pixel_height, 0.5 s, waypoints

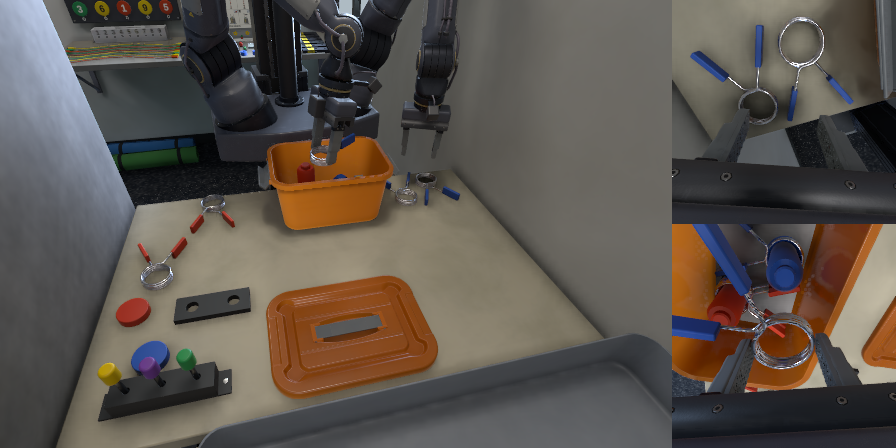R -23 367 685, -18 98 -10, 49 0 -87, 59. L 221 443 828, 0 100 4, -98 0 19, 65. Base. Camera 557, 1 64 77, 100 -1 0

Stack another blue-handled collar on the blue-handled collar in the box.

R340158162500452500494 L428159074497426500500
